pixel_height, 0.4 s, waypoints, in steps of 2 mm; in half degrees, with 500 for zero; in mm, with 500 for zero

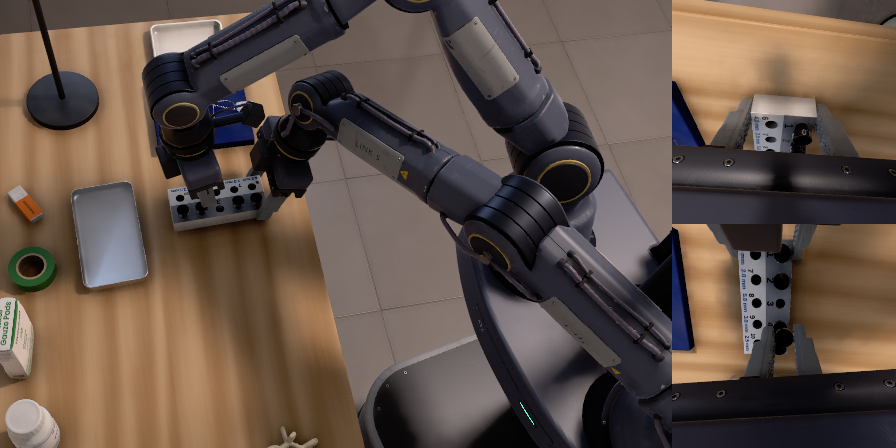R -73 1015 626, 13 99 0, 37 -5 -93, 17. L 4 1080 668, -33 94 -9, 25 0 -97, 60. Camera 1941, 10 86 50, 99 -11 0

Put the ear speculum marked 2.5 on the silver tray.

R167200462474469532495 L259192430500500500494
